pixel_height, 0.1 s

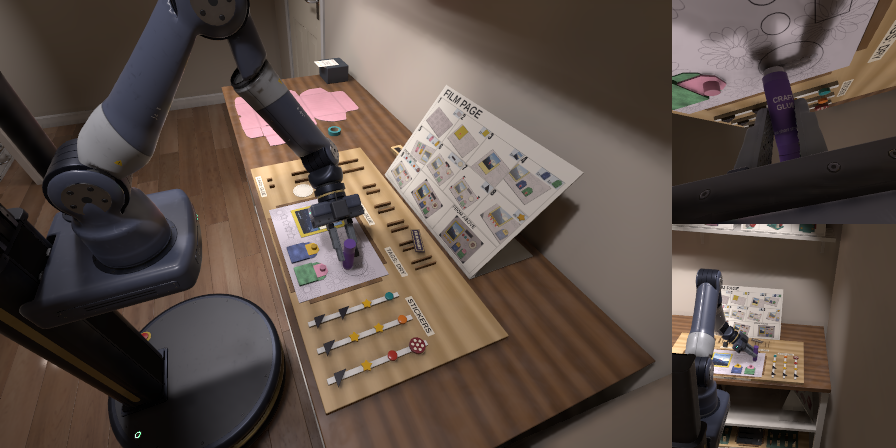R 33 527 422, 28 64 -72, 93 -1 36, 23. Base. Camera 594, 1 72 70, 100 -1 0

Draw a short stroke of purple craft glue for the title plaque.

R346254065500501501478 B500500500
